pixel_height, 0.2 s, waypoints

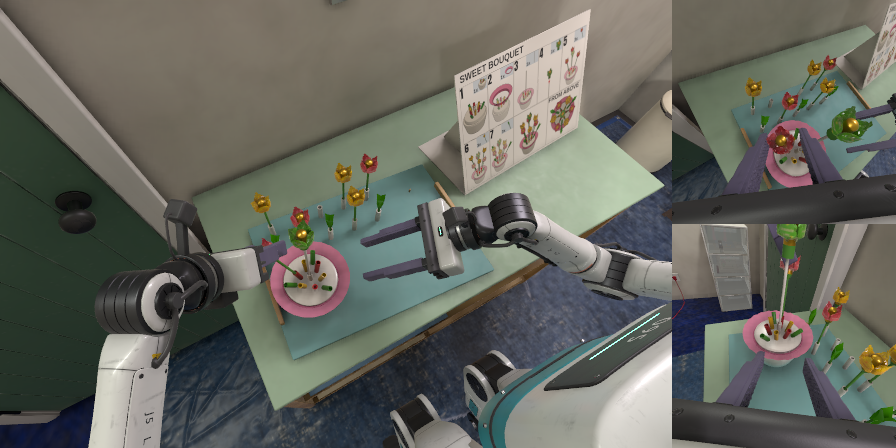R 52 628 259, -83 56 -3, -3 0 100, 60. L -132 539 238, 26 79 56, 95 -31 0, 47. Camera 765, -2 88 47, 100 2 0

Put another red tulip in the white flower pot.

R357248144500498501490 L255257241500500500513
